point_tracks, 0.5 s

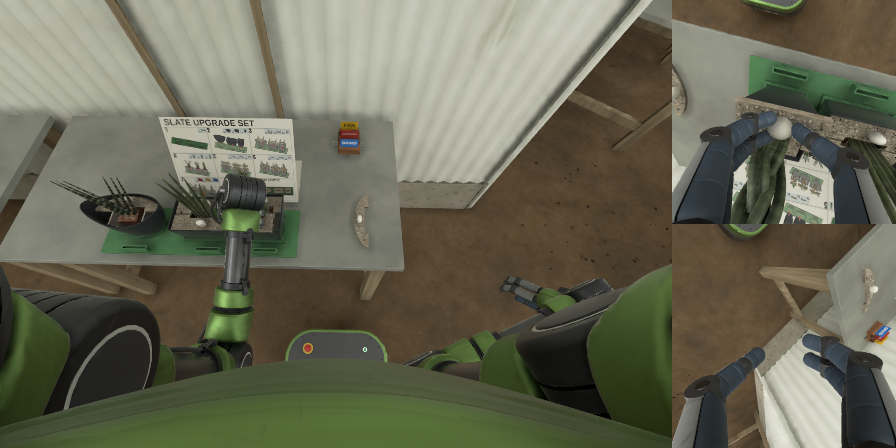R 472 182 769, -28 -4 96, -75 -61 -25, 41, tips 0 -30 145, 12 28 147, -12 29 147. L -245 -1 818, 7 24 97, -99 13 4, 16, tips 0 16 144, 12 -16 146, -12 -18 146. Base. Camera 942, 0 -43 -90
0: (559.3, 305.8, 0.654)
1: (519.9, 298.0, 0.777)
2: (506.1, 285.2, 0.762)
3: (0.000, -0.030, 0.145)
4: (0.012, 0.028, 0.147)
5: (-0.012, 0.029, 0.147)
10: (230.3, 210.7, 0.702)
11: (241.9, 223.5, 0.819)
12: (254.4, 221.8, 0.818)
13: (0.000, 0.016, 0.144)
14: (0.012, -0.016, 0.146)
15: (-0.012, -0.018, 0.146)
base: (0.000, 0.000, 0.000)

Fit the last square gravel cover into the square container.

0: (559.4, 305.9, 0.654)
1: (519.9, 298.0, 0.777)
2: (506.1, 285.2, 0.762)
10: (236.4, 206.6, 0.728)
11: (249.4, 219.1, 0.844)
12: (256.6, 218.2, 0.843)
13: (0.000, 0.004, 0.140)
14: (0.012, -0.007, 0.143)
15: (-0.012, -0.007, 0.142)
